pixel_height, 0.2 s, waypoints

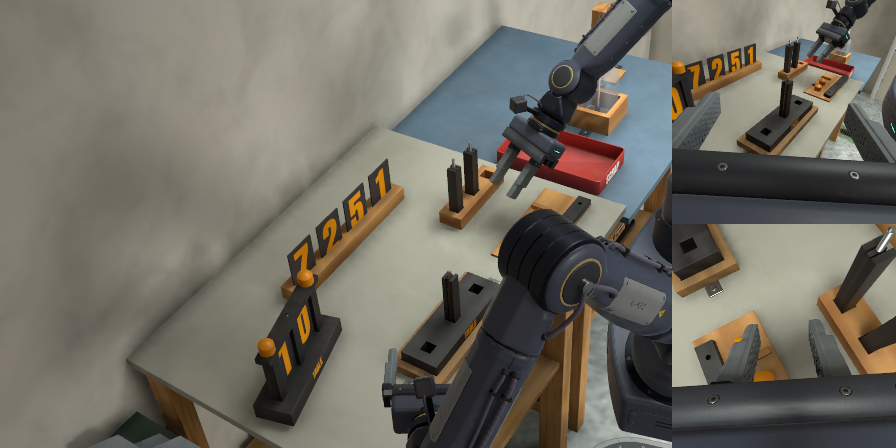R 170 1150 1390, -60 73 -33, -49 -1 87, 42. L 8 1018 870, 8 12 99, 100 0 -8, 110. Base. Camera 1259, -9 65 75, 99 13 0

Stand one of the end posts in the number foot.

R508167107500482499500 L436357241 B500500500
